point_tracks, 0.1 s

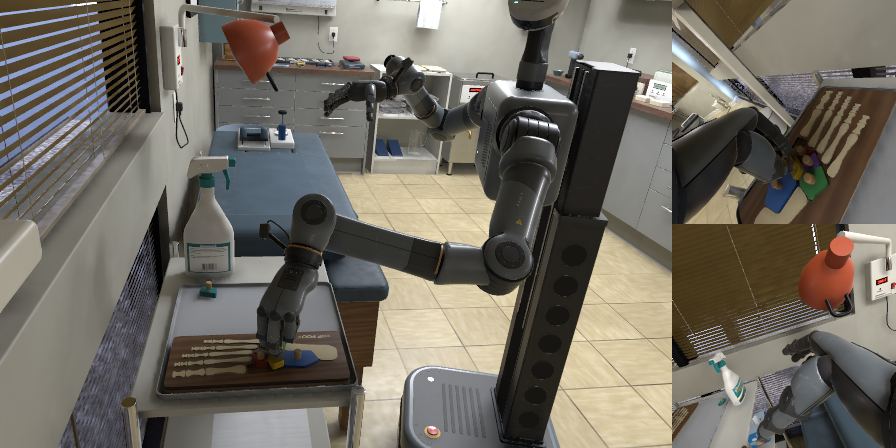R 33 -296 1386, -38 78 -49, -92 -33 19, 96, tips 17 -13 122, 29 106 124, 6 107 125, -18 107 121. L -102 199 881, -9 93 36, 30 -32 90, 2, tips 16 -37 123, 24 -56 125, 6 -55 124, -14 -43 56. Camera 1414, 6 -91 -40
0: (364.3, 79.7, 1.445)
1: (368.6, 116.1, 1.375)
2: (327.3, 103.2, 1.398)
3: (0.017, -0.013, 0.122)
4: (0.029, 0.106, 0.124)
5: (0.006, 0.107, 0.125)
6: (-0.018, 0.107, 0.121)
10: (277.6, 278.6, 0.838)
11: (276.2, 339.7, 0.891)
12: (270.8, 346.7, 0.871)
13: (0.016, -0.037, 0.123)
14: (0.024, -0.056, 0.125)
15: (0.006, -0.055, 0.124)
16: (-0.014, -0.043, 0.056)

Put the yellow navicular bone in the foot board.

0: (364.2, 79.6, 1.445)
1: (368.6, 116.1, 1.375)
2: (327.3, 103.2, 1.397)
10: (277.4, 279.5, 0.837)
11: (275.8, 340.4, 0.890)
12: (270.9, 346.8, 0.872)
13: (0.017, -0.045, 0.121)
14: (0.024, -0.049, 0.122)
15: (0.006, -0.051, 0.122)
16: (-0.013, -0.043, 0.057)
